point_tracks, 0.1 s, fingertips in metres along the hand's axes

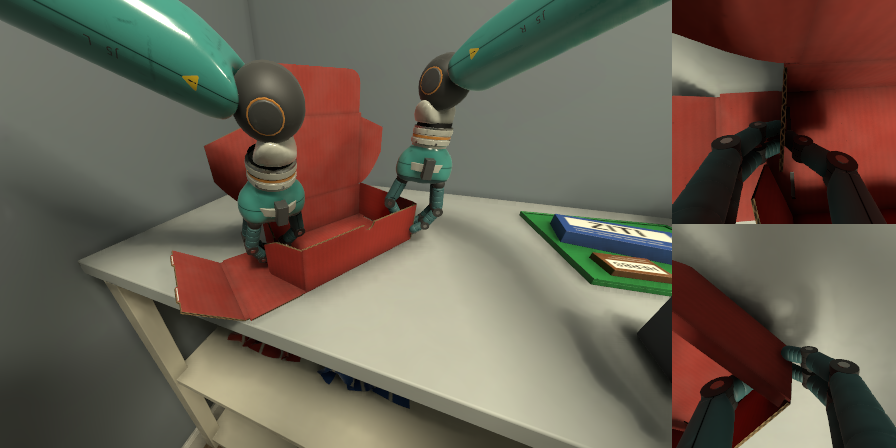R 144 -2 442, -6 87 49, 98 14 -13, 6, tips 0 -16 146, 12 5 142, -12 8 145. L -105 44 387, -16 69 70, 87 -24 44, 0, tips 0 5 144, 12 -8 146, -12 -8 146. Base. Head 0 28. Camera 1067, 0 -88 -47
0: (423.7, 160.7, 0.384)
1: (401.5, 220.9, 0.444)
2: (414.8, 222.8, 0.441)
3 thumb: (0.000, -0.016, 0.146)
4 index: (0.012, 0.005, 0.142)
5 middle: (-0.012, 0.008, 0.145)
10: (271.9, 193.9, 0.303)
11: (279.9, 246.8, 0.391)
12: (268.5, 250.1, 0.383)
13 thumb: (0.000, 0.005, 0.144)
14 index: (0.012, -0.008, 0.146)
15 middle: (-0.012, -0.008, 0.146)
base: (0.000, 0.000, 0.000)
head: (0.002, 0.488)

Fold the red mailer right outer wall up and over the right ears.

0: (420.0, 160.9, 0.385)
1: (399.5, 221.2, 0.444)
2: (409.8, 222.7, 0.442)
3 thumb: (0.000, -0.011, 0.145)
4 index: (0.012, -0.015, 0.130)
5 middle: (-0.012, -0.012, 0.135)
10: (271.3, 201.2, 0.309)
11: (279.7, 252.7, 0.396)
12: (268.3, 256.1, 0.387)
13 thumb: (0.000, -0.024, 0.124)
14 index: (0.012, 0.019, 0.132)
15 middle: (-0.012, 0.016, 0.133)
base: (0.000, 0.000, 0.001)
